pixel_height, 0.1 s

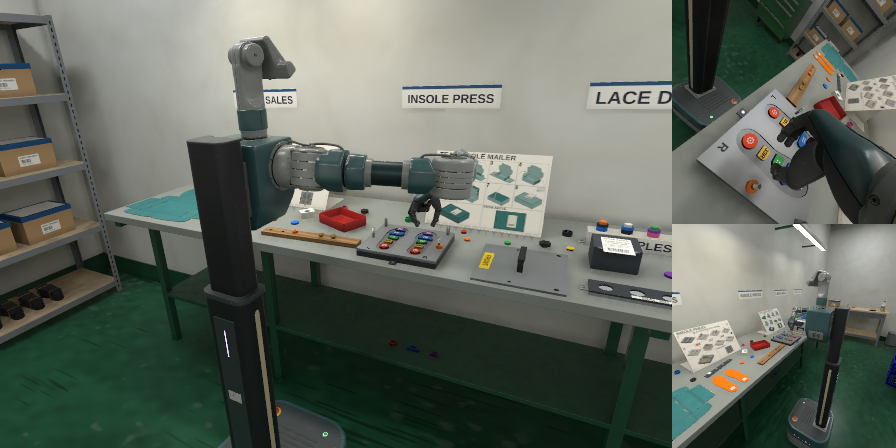R 269 487 1262, 0 100 0, -95 0 31, 33, tips 14 23 124, 23 71 126, 7 71 125, -10 41 66, -21 39 60. Base. Camera 603, -2 35 93, 100 4 0

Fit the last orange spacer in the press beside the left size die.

R404215132500499501501t500500500i500500500m500500500r500500499l500500500 B500500500
